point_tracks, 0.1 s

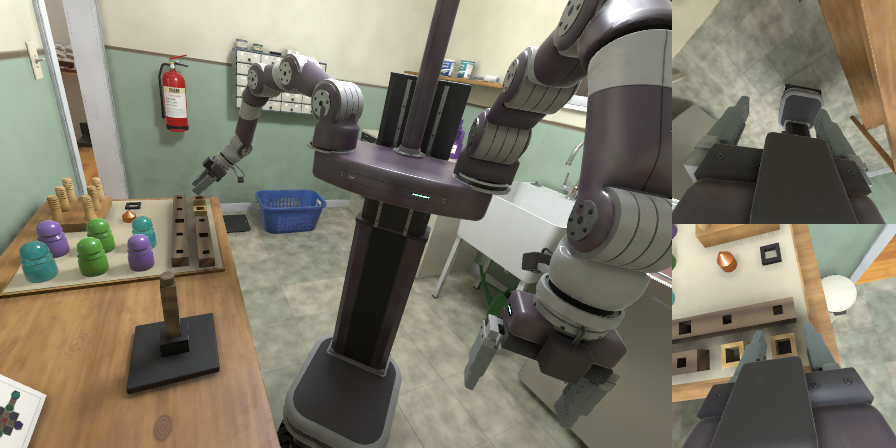R -511 -136 1137, -74 67 4, -39 -48 78, 55. L 217 201 370, -15 88 45, -92 -29 25, 94. Base. Camera 1351, 15 -88 -45
0: (219.7, 163.9, 1.132)
1: (196.4, 190.2, 1.108)
2: (195.7, 182.2, 1.166)
10: (564.6, 316.3, 0.316)
11: (466.9, 371.4, 0.385)
12: (569.2, 411.7, 0.356)
base: (0.000, 0.000, 0.000)

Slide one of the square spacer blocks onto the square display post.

0: (220.5, 169.4, 1.138)
1: (197.6, 195.7, 1.113)
2: (196.6, 187.7, 1.172)
10: (564.3, 316.1, 0.316)
11: (466.8, 371.2, 0.385)
12: (569.0, 411.5, 0.356)
